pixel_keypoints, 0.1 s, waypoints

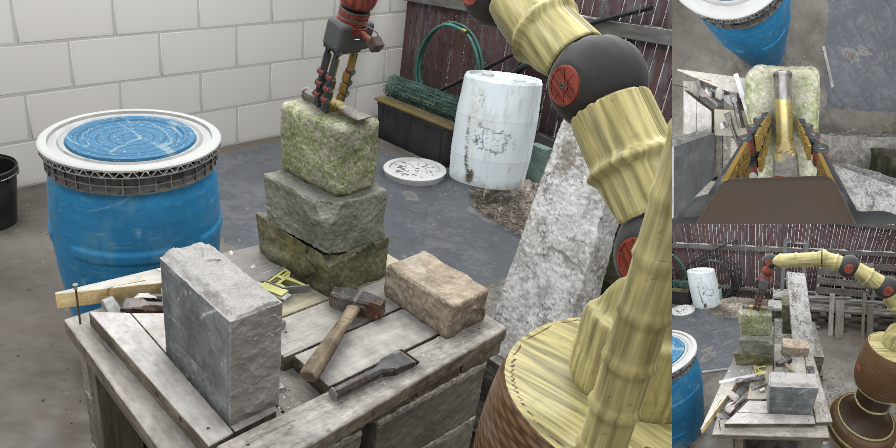R -9 -272 1472, -23 77 60, 73 -27 63, 42. Camera 1421, 6 -89 -45

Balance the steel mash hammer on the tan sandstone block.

R514212481481297471517286491
